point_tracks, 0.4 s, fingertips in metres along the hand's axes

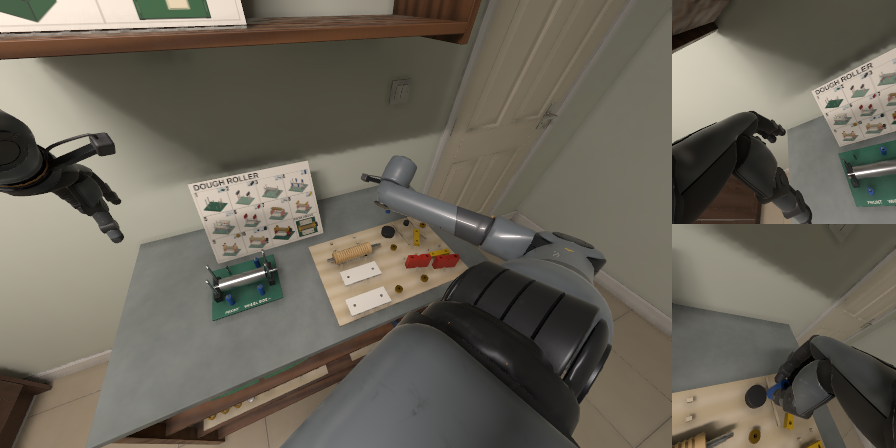R 186 -70 790, 0 70 72, 39 -66 64, 7, tips 17 34 123, 24 58 125, 6 57 124, -14 43 57. L -409 -13 409, 0 70 71, 66 53 -53, 96, tips 17 13 122, 29 -106 123, 6 -107 125, -18 -107 121. Base. Head -41 45. Camera 713, 0 -70 -71
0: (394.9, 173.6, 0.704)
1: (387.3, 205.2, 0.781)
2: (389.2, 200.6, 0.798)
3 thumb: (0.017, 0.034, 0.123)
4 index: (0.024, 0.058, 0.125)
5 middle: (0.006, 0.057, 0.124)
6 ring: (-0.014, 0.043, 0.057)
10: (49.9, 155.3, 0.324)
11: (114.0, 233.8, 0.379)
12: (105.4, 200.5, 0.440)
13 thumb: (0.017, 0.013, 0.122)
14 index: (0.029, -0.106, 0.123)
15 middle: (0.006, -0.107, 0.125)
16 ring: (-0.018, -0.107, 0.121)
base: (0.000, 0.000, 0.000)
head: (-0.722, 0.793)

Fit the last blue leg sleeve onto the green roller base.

0: (359.9, 179.8, 0.681)
1: (356.7, 211.3, 0.760)
2: (356.6, 207.4, 0.774)
3 thumb: (0.019, 0.055, 0.115)
4 index: (0.024, 0.043, 0.119)
5 middle: (0.006, 0.045, 0.119)
6 ring: (-0.013, 0.043, 0.057)
10: (50.1, 155.2, 0.324)
11: (114.2, 233.7, 0.379)
12: (105.6, 200.4, 0.440)
head: (-0.719, 0.793)
